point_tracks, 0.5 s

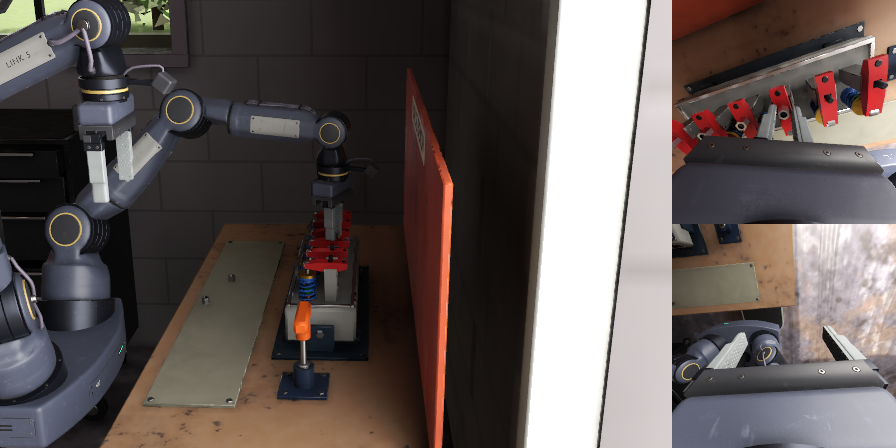R -320 -61 1144, 0 95 31, -4 31 -95, 110. L -5 18 1698, 1 95 31, -42 29 -86, 22. Base. Camera 738, -1 -95 -32
0: (105.1, 97.9, 1.106)
1: (125.9, 169.7, 1.206)
2: (98.5, 193.6, 1.082)
10: (332.1, 177.2, 1.661)
11: (328.3, 234.3, 1.680)
12: (336.6, 228.5, 1.716)
base: (0.000, 0.000, 0.000)

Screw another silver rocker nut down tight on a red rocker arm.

0: (105.0, 97.9, 1.106)
1: (126.0, 169.7, 1.206)
2: (98.6, 193.6, 1.083)
10: (332.5, 177.4, 1.661)
11: (338.7, 234.0, 1.683)
12: (326.9, 229.2, 1.714)
